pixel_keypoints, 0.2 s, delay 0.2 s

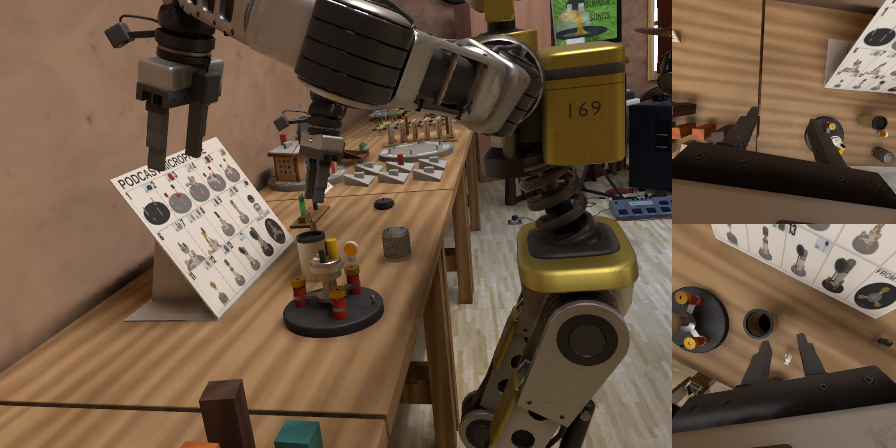R -43 -58 1234, -14 98 16, -41 -20 89, 36. L -205 -90 793, -18 90 40, 39 -31 87, 67. Base. Camera 1256, -13 -95 -28

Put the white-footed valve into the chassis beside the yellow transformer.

R481367575475454582472445581 L348254500 B500500500
